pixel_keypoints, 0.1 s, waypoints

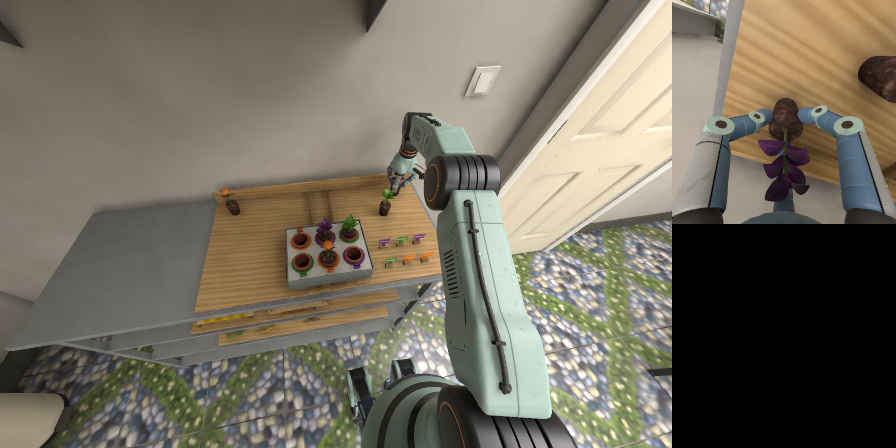R 242 -155 883, -1 57 82, -100 6 -5, 36, tips 0 -23 147, 22 14 147, -24 14 146. Base. Camera 668, 0 -61 -79

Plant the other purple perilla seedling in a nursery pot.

R568403499565440499555440500t500509496i488493495m509495496 B500500500
